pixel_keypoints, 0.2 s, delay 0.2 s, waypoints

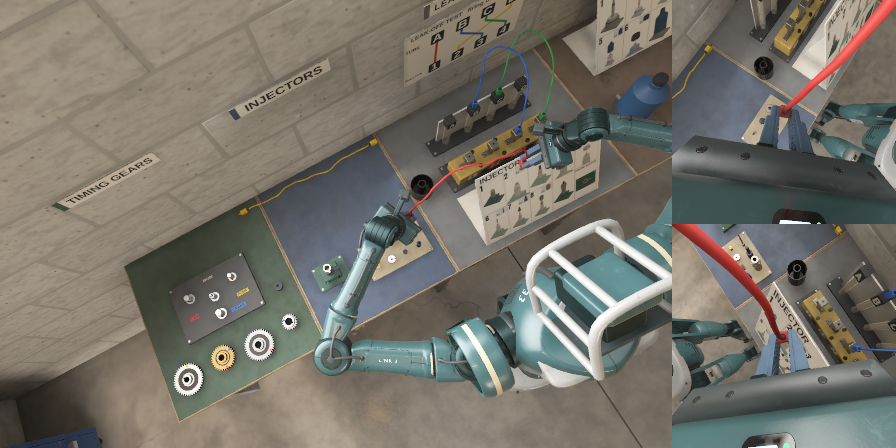R 513 -171 1218, -35 27 90, -9 -96 25, 14. L 195 -17 1215, 44 -17 88, 75 61 -26, 14. Base. Camera 1535, -14 -28 -95

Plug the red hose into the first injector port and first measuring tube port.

R723374500689409501688399499 L557500500574492501568486499 B516440506
